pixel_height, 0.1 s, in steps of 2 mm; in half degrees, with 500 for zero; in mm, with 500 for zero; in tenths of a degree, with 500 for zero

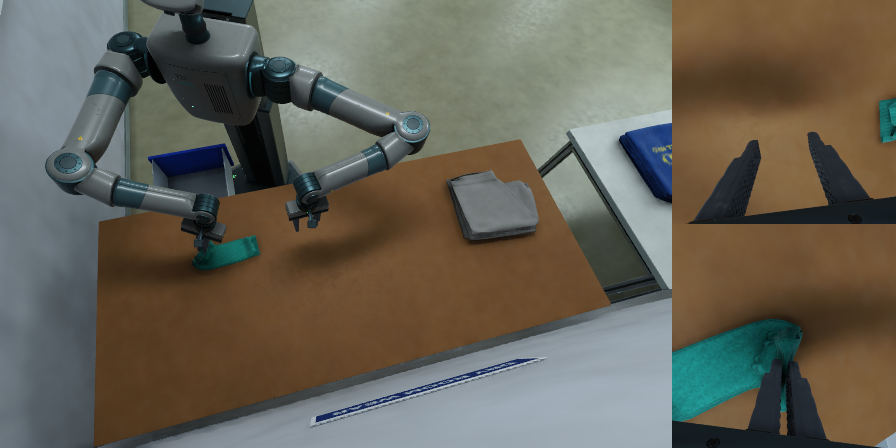R -432 1142 383, -32 94 -15, -94 -28 21, 7. L -66 1091 453, -7 100 -2, -94 -7 -32, 57. Base. Camera 2034, 3 92 39, 100 -4 0

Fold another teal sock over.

R207247445503490511499 L306224472
